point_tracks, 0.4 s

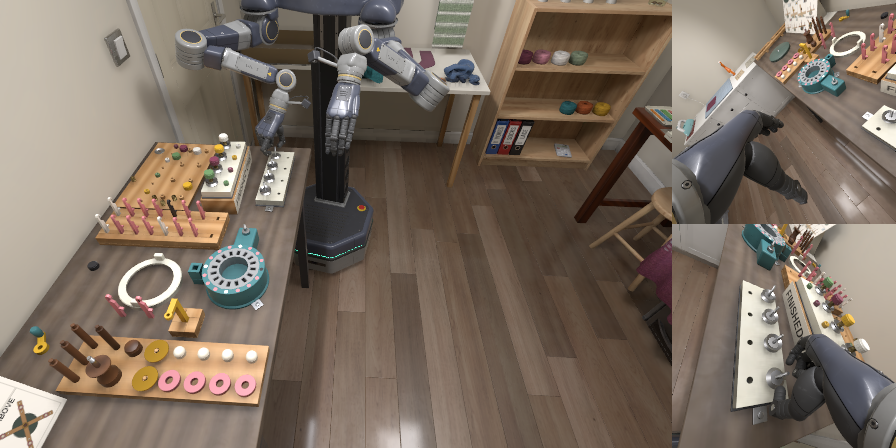R -215 -252 1256, -1 69 72, -55 60 -58, 22, tips 17 21 106, 17 72 108, 6 44 74, -10 41 65, -21 40 59. L 2 -230 959, -1 69 72, 27 -69 67, 96, tips 15 12 123, 21 -106 124, 4 -106 125, -13 -107 122, -28 -104 102. Base. Camera 1629, 1 -69 -72
0: (269.2, 120.0, 1.170)
1: (277.3, 148.0, 1.269)
2: (269.5, 153.8, 1.244)
3: (0.017, 0.021, 0.106)
4: (0.017, 0.072, 0.108)
5: (0.006, 0.044, 0.074)
6: (-0.010, 0.041, 0.065)
7: (-0.021, 0.040, 0.059)
10: (336.2, 94.0, 0.872)
11: (341.2, 125.6, 0.998)
12: (329.6, 148.9, 0.920)
13: (0.015, 0.012, 0.123)
14: (0.021, -0.106, 0.124)
15: (0.004, -0.106, 0.125)
16: (-0.013, -0.107, 0.122)
17: (-0.028, -0.104, 0.102)
base: (0.000, 0.000, 0.000)

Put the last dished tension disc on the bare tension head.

0: (267.4, 106.3, 1.135)
1: (275.9, 136.2, 1.234)
2: (267.8, 141.9, 1.210)
4: (0.016, 0.072, 0.108)
6: (-0.010, 0.040, 0.066)
7: (-0.021, 0.039, 0.060)
10: (336.1, 94.0, 0.872)
11: (341.2, 125.6, 0.998)
12: (329.5, 148.8, 0.920)
